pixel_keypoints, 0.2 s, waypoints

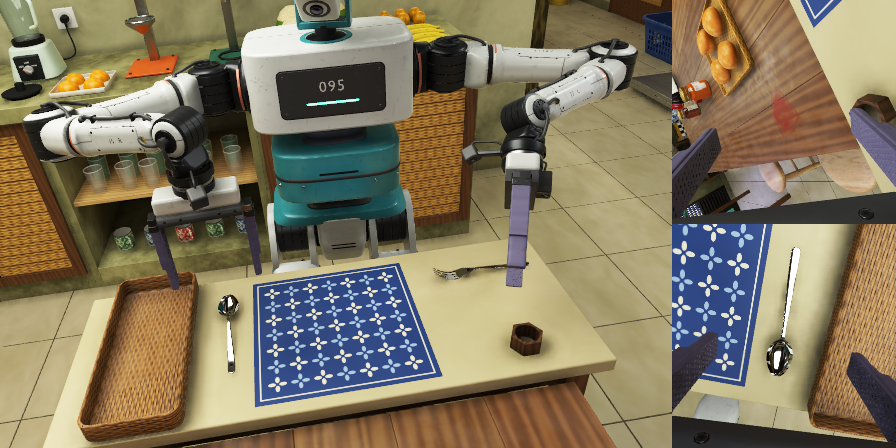R -203 83 921, 8 83 55, -98 17 -12, 128. L 272 70 823, -15 95 -26, 28 29 92, 128. Base. Camera 694, -8 -83 -55

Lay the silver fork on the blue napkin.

R365482500 L673451517660562550677564544 B500500500
